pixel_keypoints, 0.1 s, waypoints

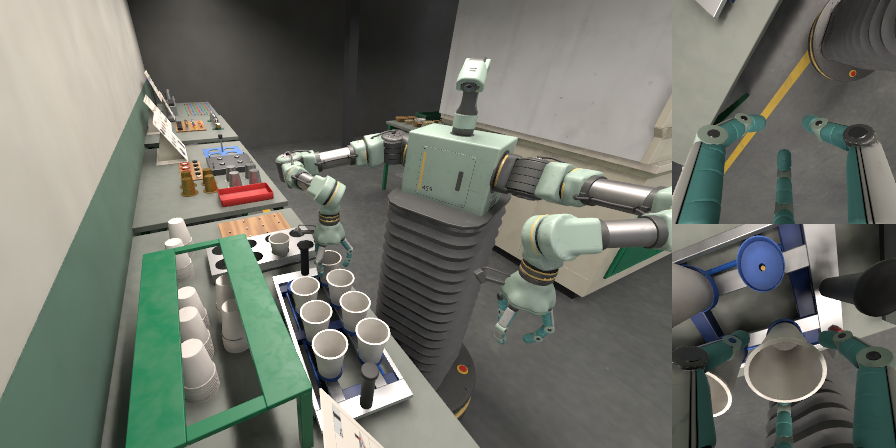R -23 121 958, -2 87 50, 43 -44 79, 87, tips 0 -52 146, 44 26 146, -45 26 147. L 374 229 659, -3 87 49, -5 -49 87, 48, tips 0 32 146, 27 -16 147, -28 -16 147. Base. Camera 708, 2 -87 -49

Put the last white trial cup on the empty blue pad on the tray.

R492494484483561480500531490t500500500i500500500m500500500 L691594501664638504683679496t500500500i499499500m500500500 B501500500
